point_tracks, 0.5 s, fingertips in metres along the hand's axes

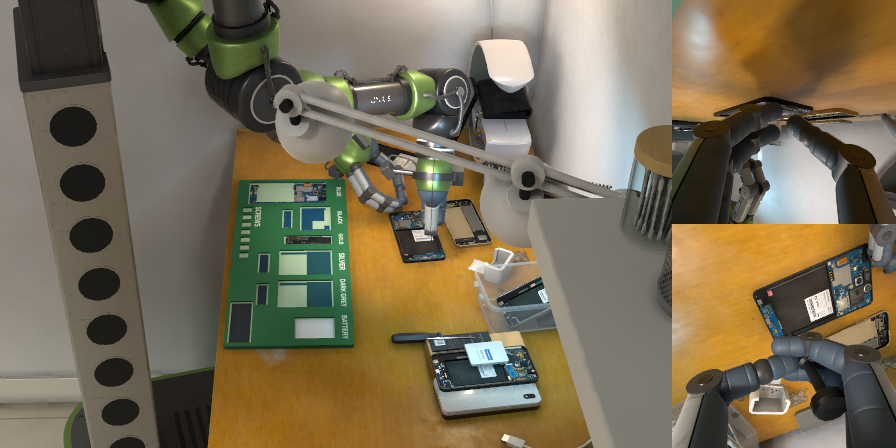R 158 4 1687, 4 70 72, 13 -72 69, 0, tips 0 4 125, 12 -1 128, -12 4 128. L 106 -42 1817, 64 76 -8, 65 -50 57, 4, tips 0 11 146, 12 -10 146, -12 -10 147. Base. Camera 1054, 0 -81 -58
0: (433.2, 171.7, 1.601)
1: (430.9, 229.7, 1.680)
2: (431.7, 221.0, 1.694)
3 thumb: (0.000, 0.004, 0.125)
4 index: (0.012, -0.001, 0.128)
5 middle: (-0.012, 0.004, 0.128)
10: (351.2, 147.6, 1.826)
11: (399.3, 195.8, 1.824)
12: (390.9, 202.3, 1.810)
13 thumb: (0.000, 0.011, 0.146)
14 index: (0.012, -0.010, 0.146)
15 middle: (-0.012, -0.010, 0.147)
base: (0.000, 0.000, 0.000)

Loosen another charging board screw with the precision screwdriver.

0: (424.0, 164.9, 1.615)
1: (427.2, 226.4, 1.686)
2: (438.5, 222.6, 1.689)
3 thumb: (0.000, 0.018, 0.112)
4 index: (0.012, -0.015, 0.119)
5 middle: (-0.012, -0.007, 0.121)
10: (350.7, 148.3, 1.827)
11: (399.0, 196.4, 1.825)
12: (390.1, 203.3, 1.811)
13 thumb: (0.000, 0.012, 0.146)
14 index: (0.012, -0.013, 0.148)
15 middle: (-0.012, -0.010, 0.146)
